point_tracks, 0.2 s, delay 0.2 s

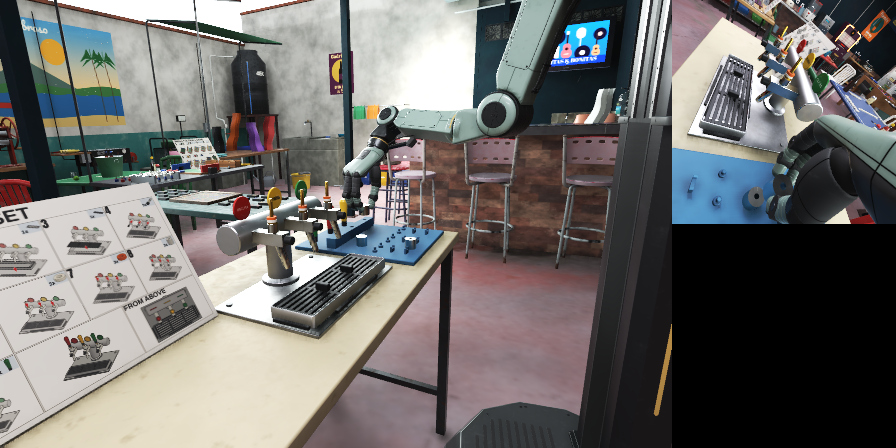R 81 -56 1134, 4 96 26, -83 18 -53, 23, tips 20 34 149, 31 75 150, 8 76 150, -14 51 67. Base. Camera 1149, -4 -97 -25
0: (362.2, 162.1, 1.103)
1: (369.0, 202.6, 1.145)
2: (357.2, 204.9, 1.122)
3: (0.020, 0.034, 0.149)
4: (0.031, 0.075, 0.150)
5: (0.008, 0.076, 0.150)
6: (-0.014, 0.051, 0.067)
base: (0.000, 0.000, 0.000)

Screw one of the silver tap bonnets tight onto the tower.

0: (351.9, 139.0, 1.022)
1: (356.7, 183.8, 1.062)
2: (349.5, 185.2, 1.043)
3: (0.020, 0.047, 0.146)
4: (0.030, 0.070, 0.148)
5: (0.008, 0.069, 0.148)
